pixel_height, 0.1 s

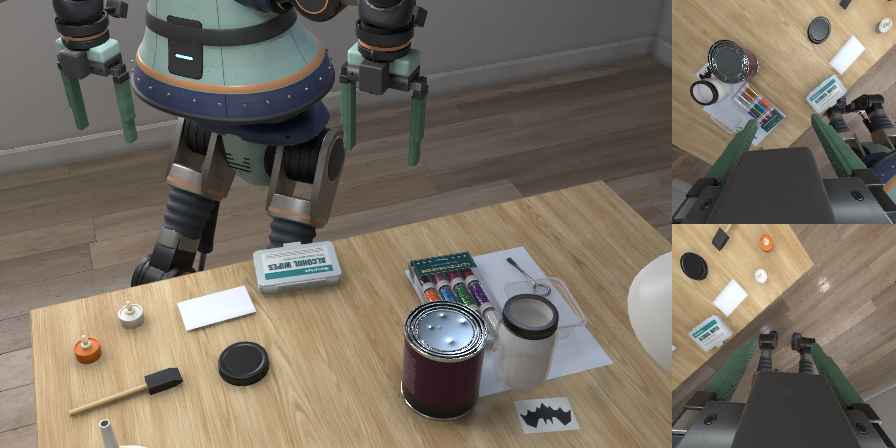R -349 587 1004, 0 100 0, -90 0 44, 80. L 53 546 874, 0 100 0, -90 0 43, 80. Camera 851, -1 61 79, 100 1 0

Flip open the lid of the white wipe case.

R107135249 L380156290
